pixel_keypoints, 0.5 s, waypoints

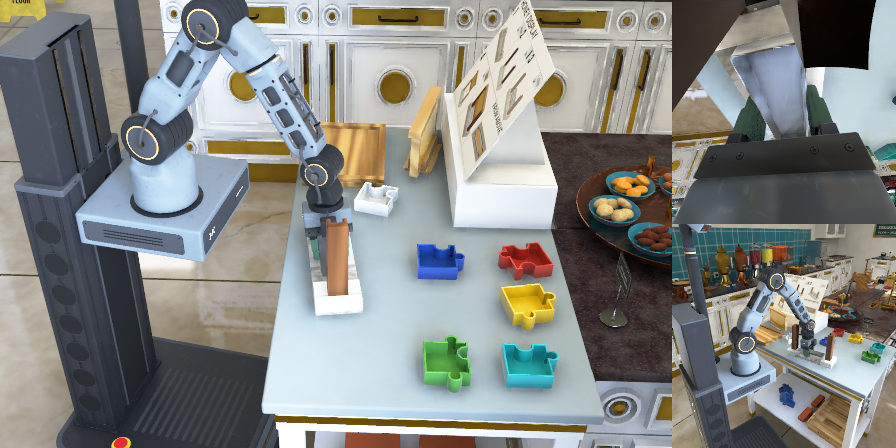R -11 51 1685, 8 86 51, 99 -11 3, 49. Base. Camera 1909, 0 -82 -58

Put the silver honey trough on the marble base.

R495462502472541501516537503
